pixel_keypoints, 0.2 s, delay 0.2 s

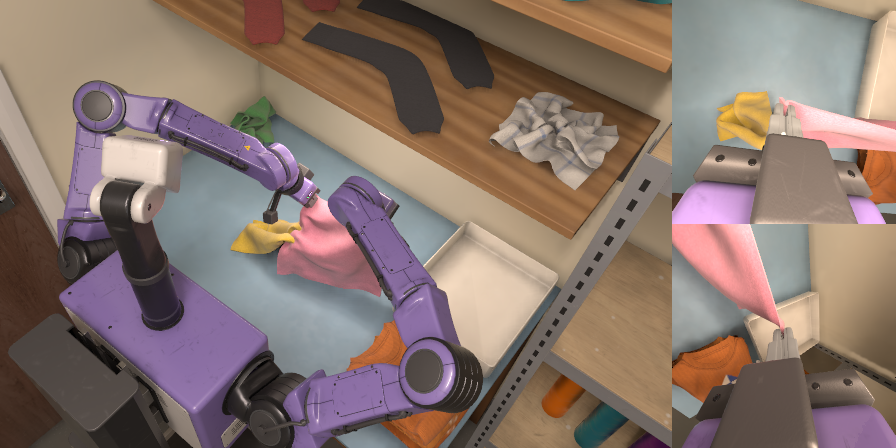R 103 8 1177, 34 21 92, 55 -83 -1, 2. L -61 -57 1319, 29 27 92, 76 51 -39, 4. Base. Camera 1189, 4 -64 -76

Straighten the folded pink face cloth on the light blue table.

R538476510552500509556491509 L469419519492440519487435517 B500500500
